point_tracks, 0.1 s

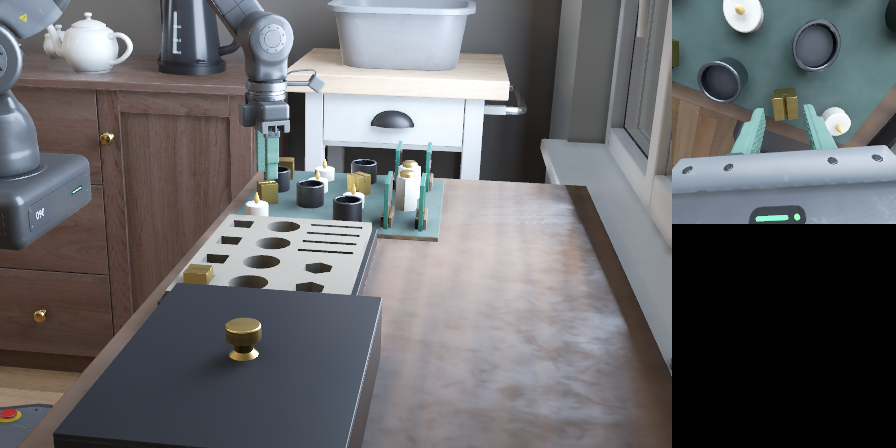R -118 -96 1508, -2 95 32, 35 31 -89, 43. Base. Camera 464, 1 -95 -32
0: (265.5, 97.9, 1.469)
1: (261.1, 162.7, 1.536)
2: (271.3, 171.9, 1.480)
base: (0.000, 0.000, 0.000)

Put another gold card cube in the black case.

0: (265.1, 98.0, 1.467)
1: (260.8, 162.9, 1.533)
2: (271.0, 172.1, 1.478)
